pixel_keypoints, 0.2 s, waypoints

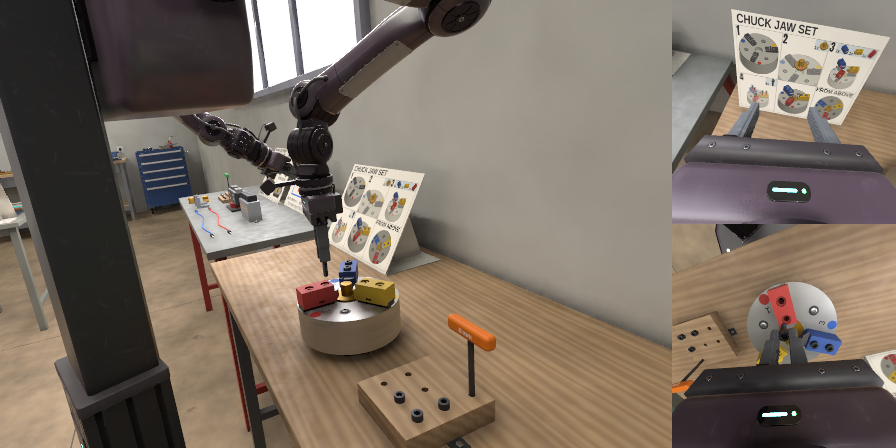R -24 57 812, 11 96 25, -21 -23 95, 13. L -106 -141 1244, 75 37 55, 53 17 -83, 70. Base. Camera 1232, -10 -96 -26

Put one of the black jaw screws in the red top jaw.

R478459508487550517484546500 L430401500471430500457427500 B500500500
